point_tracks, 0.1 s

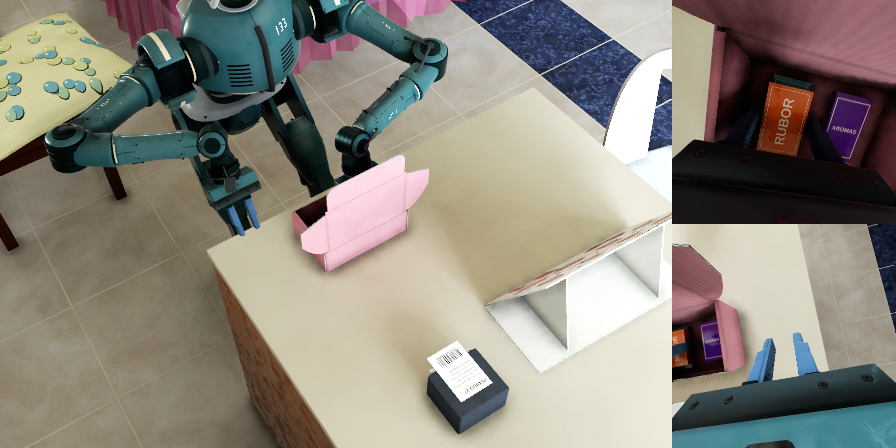R -194 5 1795, 31 86 41, -84 45 -30, 26. L 73 -23 1940, 18 76 62, -84 44 -30, 65. Base. Camera 1536, -5 -62 -78
0: (227.1, 177.3, 1.747)
1: (256.0, 220.8, 1.802)
2: (237.6, 230.2, 1.788)
10: (357.5, 172.9, 1.865)
11: (350.5, 221.2, 1.927)
12: (380.4, 205.5, 1.953)
base: (0.000, 0.000, 0.000)

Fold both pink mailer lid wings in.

0: (230.7, 176.6, 1.739)
1: (264.2, 218.1, 1.802)
2: (230.9, 232.3, 1.781)
10: (357.4, 169.3, 1.856)
11: (350.3, 218.0, 1.918)
12: (380.4, 202.3, 1.944)
